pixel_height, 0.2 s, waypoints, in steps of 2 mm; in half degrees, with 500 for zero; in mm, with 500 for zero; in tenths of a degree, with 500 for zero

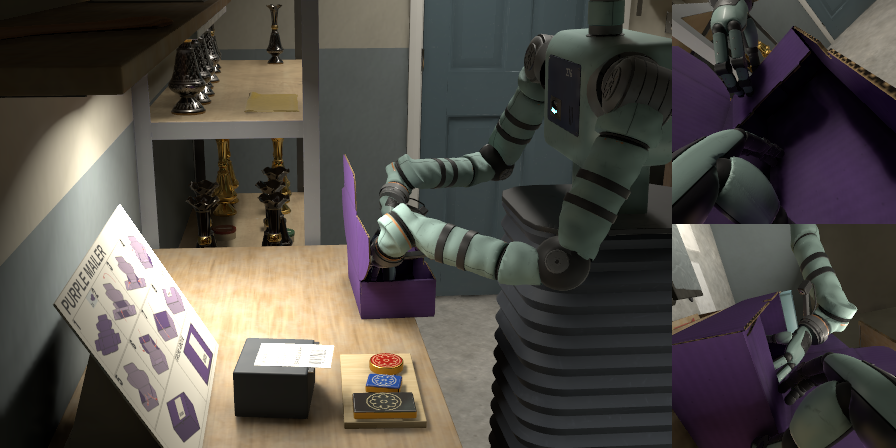R 77 579 1675, -52 80 -29, 6 -30 -95, 46, tips 13 10 104, 17 71 105, 3 67 105. L 78 639 1543, -8 100 1, 39 3 -92, 81, tips 13 11 102, 18 -89 104, 4 -90 106. Base. Camera 1452, 0 30 95, 100 0 0

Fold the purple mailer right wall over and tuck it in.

R371250432502500500495t500499500i500495500m500495500 L377303400499501498493t500493501i500500500m504510502
